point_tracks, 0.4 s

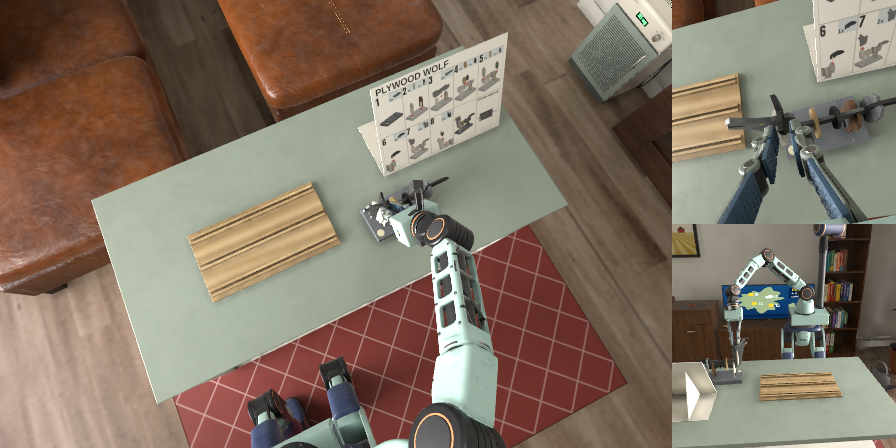R 137 -35 980, -25 -21 94, 88 -46 13, 17. Base. Camera 1153, 0 -26 -96
0: (410.1, 218.6, 0.867)
1: (383.1, 212.3, 0.978)
2: (395.8, 205.6, 0.983)
base: (0.000, 0.000, 0.000)

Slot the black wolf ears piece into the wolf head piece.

0: (414.2, 217.7, 0.839)
1: (385.9, 211.3, 0.950)
2: (399.0, 204.5, 0.954)
